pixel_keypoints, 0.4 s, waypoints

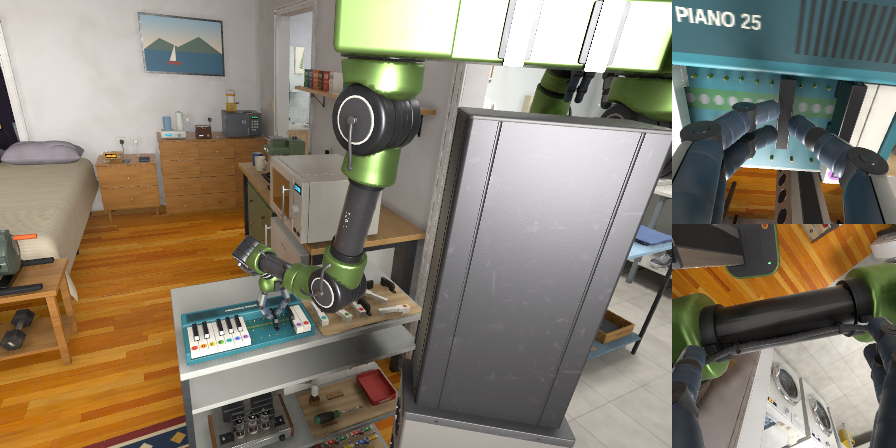R 519 -259 785, -6 92 38, 15 -37 92, 126, tips 0 -75 146, 12 74 147, -12 74 147. L -197 277 1205, -6 92 40, 91 -11 40, 7, tips 0 12 146, 12 -12 147, -12 -12 147. Base. Camera 1641, 6 -92 -38

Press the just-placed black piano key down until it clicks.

R768214501766314501734307501 L437578498440626496434628499t500499500i500504499m500504500 B500500500
